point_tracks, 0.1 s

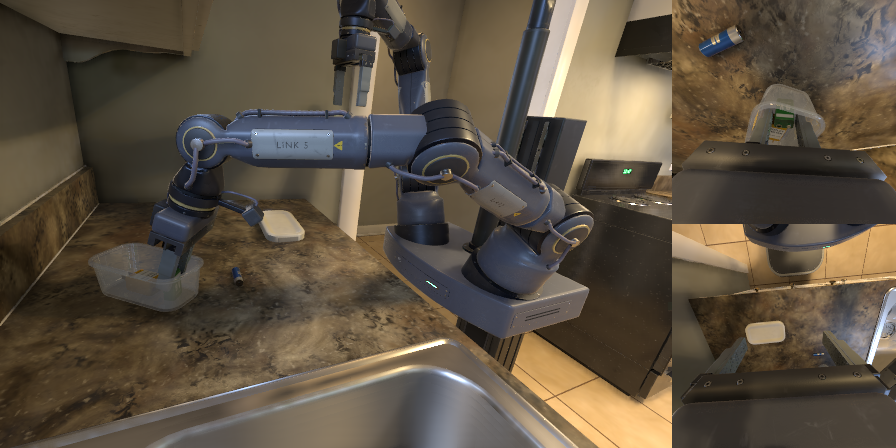R 28 -275 709, -9 94 33, 40 34 -85, 110. L -257 81 501, -39 86 31, -3 33 -94, 33. Camera 307, 9 -94 -33
0: (353.7, 38.0, 0.669)
1: (336.0, 99.0, 0.764)
2: (361.7, 99.5, 0.653)
10: (190.3, 207.0, 0.464)
11: (162.1, 282.8, 0.476)
12: (179.2, 266.6, 0.526)

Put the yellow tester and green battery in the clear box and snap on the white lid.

0: (353.7, 38.1, 0.669)
1: (335.9, 99.0, 0.764)
2: (361.6, 99.5, 0.653)
10: (194.9, 190.7, 0.456)
11: (166.0, 268.1, 0.469)
12: (183.0, 253.1, 0.518)
